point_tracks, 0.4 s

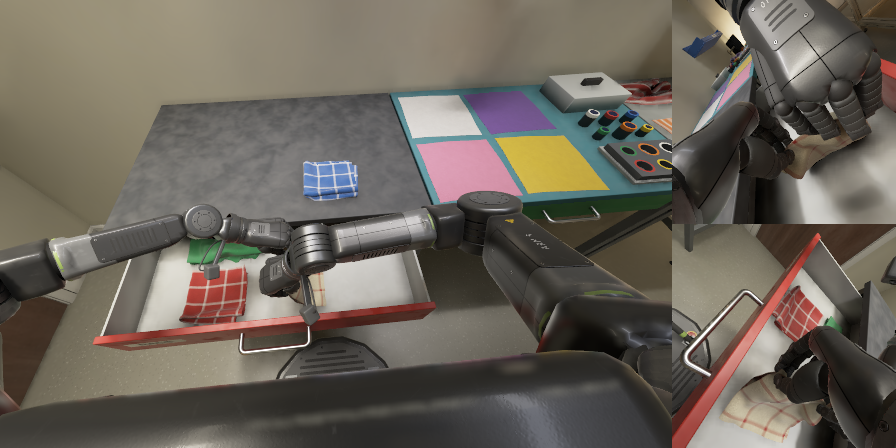R -113 159 603, 13 44 89, -98 16 7, 0, tips 15 41 123, 20 56 125, 4 57 125, -13 51 122, -27 53 110. L -124 74 655, 24 45 86, -96 21 15, 0, tips 16 -41 123, 21 -57 125, 4 -56 125, -12 -51 122, -28 -53 110. Base. Head -5 56. Camera 1412, 0 -55 -84
0: (269.1, 277.0, 0.496)
1: (291.6, 289.2, 0.602)
2: (283.3, 290.4, 0.603)
3: (0.015, 0.041, 0.123)
4: (0.020, 0.056, 0.125)
5: (0.004, 0.057, 0.125)
6: (-0.013, 0.051, 0.122)
7: (-0.027, 0.053, 0.110)
10: (265.0, 232.4, 0.551)
11: (283.4, 252.4, 0.656)
12: (290.7, 250.9, 0.653)
13: (0.016, -0.041, 0.123)
14: (0.021, -0.057, 0.125)
15: (0.004, -0.056, 0.125)
16: (-0.012, -0.051, 0.122)
17: (-0.028, -0.053, 0.110)
base: (0.000, 0.000, 0.000)
head: (-0.087, 0.976)

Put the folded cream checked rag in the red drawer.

0: (249.7, 284.9, 0.517)
1: (277.4, 294.5, 0.622)
2: (269.6, 295.8, 0.625)
3: (0.017, 0.051, 0.119)
4: (0.020, 0.048, 0.122)
5: (0.004, 0.054, 0.124)
10: (248.3, 241.0, 0.575)
11: (271.2, 258.6, 0.679)
12: (277.9, 257.0, 0.675)
13: (0.016, -0.052, 0.119)
14: (0.021, -0.049, 0.122)
15: (0.004, -0.052, 0.123)
head: (-0.085, 0.976)
